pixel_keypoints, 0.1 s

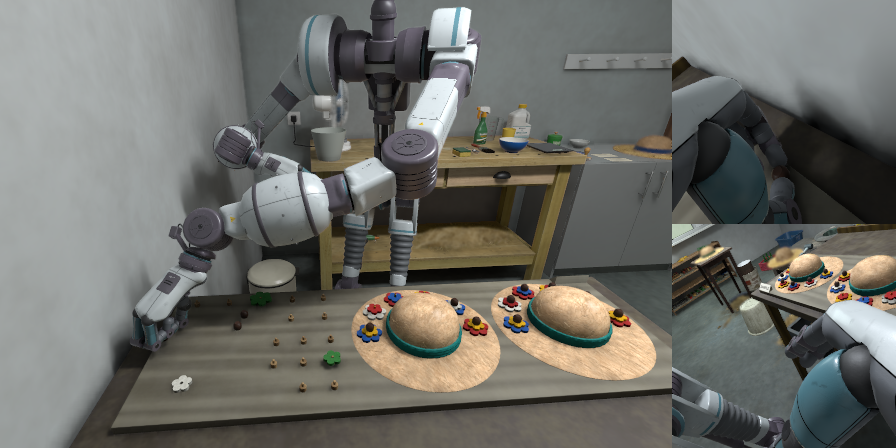R -82 -126 1098, 58 34 74, 65 35 -67, 119, tips 21 -14 152, 30 130 154, 6 130 155. L -360 244 736, -13 89 43, 42 -35 84, 4, tips 24 -39 133, 27 -72 136, 9 -55 92. Base. Camera 541, -1 -91 -41

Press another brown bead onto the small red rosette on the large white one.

R446412500t500500500 L324604500333669496325677503t501489494i502511493m500501496 B500500500
